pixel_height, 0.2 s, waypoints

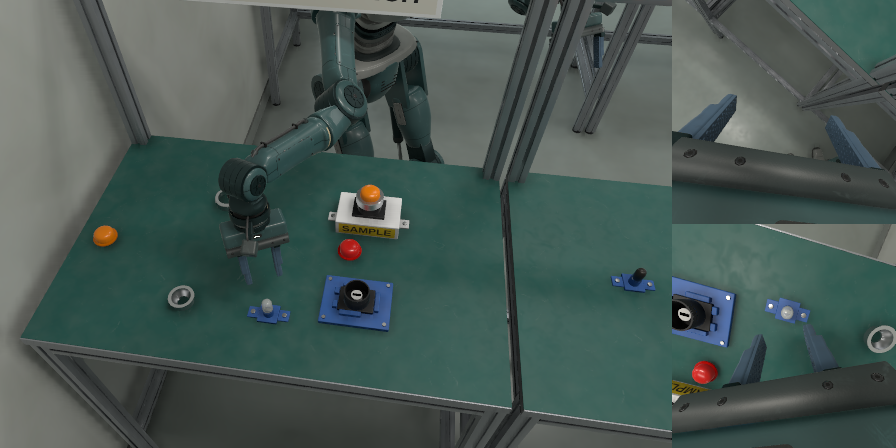R -143 828 557, 6 98 -21, -94 -1 -33, 47. L 596 794 1143, 18 85 -49, -94 0 -35, 110. Base. Camera 943, -1 78 63, 100 1 0

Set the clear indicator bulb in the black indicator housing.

R263283091500500500500 L577067150 B500500500
